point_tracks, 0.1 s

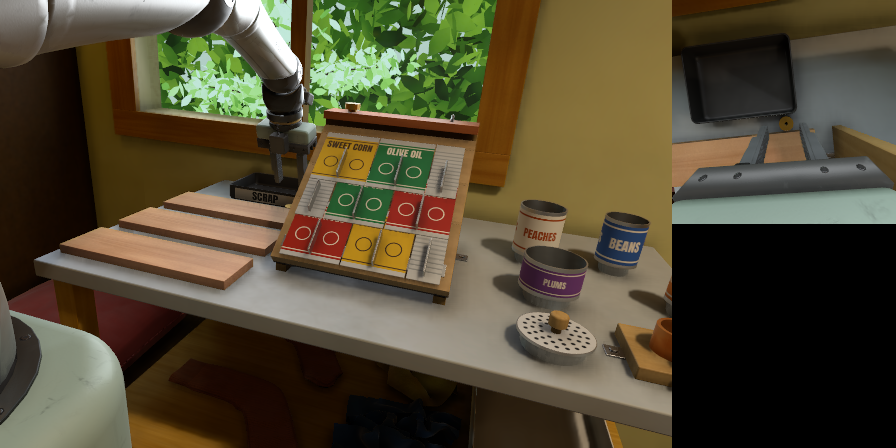R -96 -97 964, 2 82 58, 94 19 -29, 44. Base. Camera 326, 6 -94 -34
0: (284.8, 123.4, 0.894)
1: (275.9, 174.7, 0.973)
2: (303.3, 179.5, 0.954)
base: (0.000, 0.000, 0.000)

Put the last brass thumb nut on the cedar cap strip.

0: (284.8, 135.0, 0.902)
1: (276.1, 185.3, 0.980)
2: (303.7, 189.6, 0.963)
